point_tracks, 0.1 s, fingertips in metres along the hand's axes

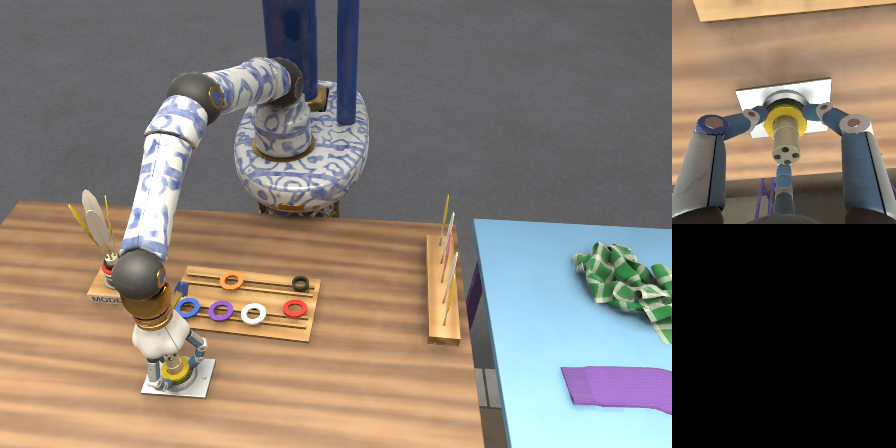R -293 258 954, -1 72 69, 75 46 -48, 45, tips 0 -29 146, 28 15 146, -26 15 147. Base. Camera 885, 1 -72 -69
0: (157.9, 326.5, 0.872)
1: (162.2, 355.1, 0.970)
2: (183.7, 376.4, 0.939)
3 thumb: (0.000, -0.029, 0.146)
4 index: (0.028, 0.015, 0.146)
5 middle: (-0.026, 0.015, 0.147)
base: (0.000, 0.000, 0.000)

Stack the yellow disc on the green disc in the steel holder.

0: (158.1, 326.7, 0.872)
1: (162.6, 355.4, 0.970)
2: (183.5, 376.4, 0.939)
4 index: (0.029, 0.016, 0.147)
